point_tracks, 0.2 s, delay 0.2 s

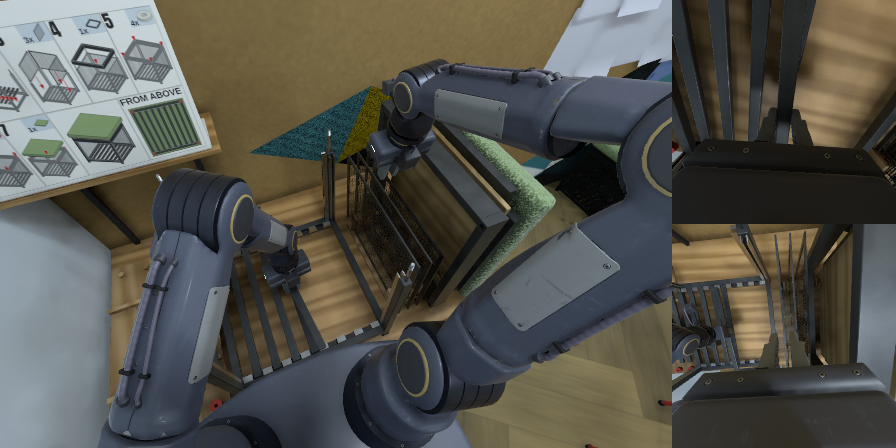R 108 -111 647, -8 36 93, 93 -32 20, 16. L -121 173 850, 3 63 78, 88 -38 28, 20. Base. Camera 881, 0 -58 -82
0: (403.0, 134.3, 0.536)
1: (379.0, 172.4, 0.644)
2: (394.1, 167.6, 0.651)
10: (284.6, 262.7, 0.757)
11: (298.0, 282.4, 0.856)
12: (284.6, 288.9, 0.845)
base: (0.000, 0.000, 0.000)

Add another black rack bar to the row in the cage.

0: (402.9, 134.2, 0.536)
1: (378.9, 172.5, 0.644)
2: (394.1, 167.6, 0.651)
10: (303.0, 254.0, 0.775)
11: (312.8, 276.2, 0.870)
12: (303.0, 279.9, 0.864)
